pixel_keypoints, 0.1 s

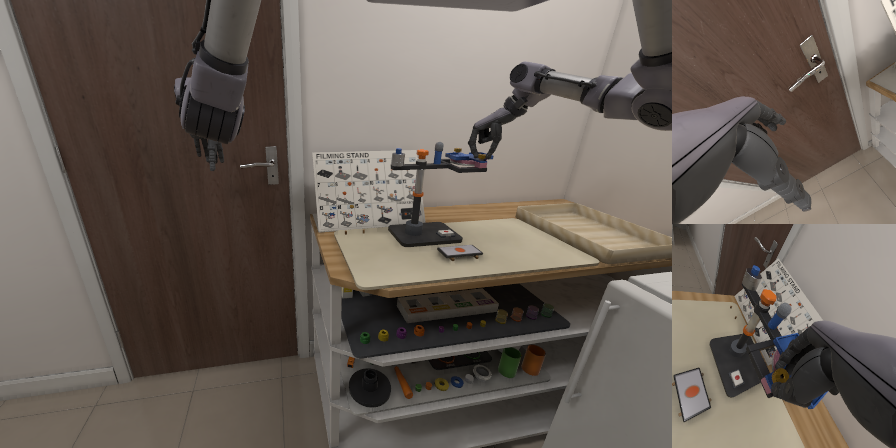R 447 -214 956, -1 93 37, -72 -26 64, 18, tips 14 29 124, 22 61 126, 5 62 125, -12 41 58, -27 38 53. L -369 -187 958, -1 92 38, 19 38 -91, 96, tips 15 12 123, 26 -105 124, 5 -106 125, -16 -106 122, -40 -102 103. Base. Camera 471, 1 -92 -38

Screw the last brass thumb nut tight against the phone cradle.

R652332500646395504641393499t502514496i499492497m500493497r500501499l500501498 L374347500376414500382402500 B500500500
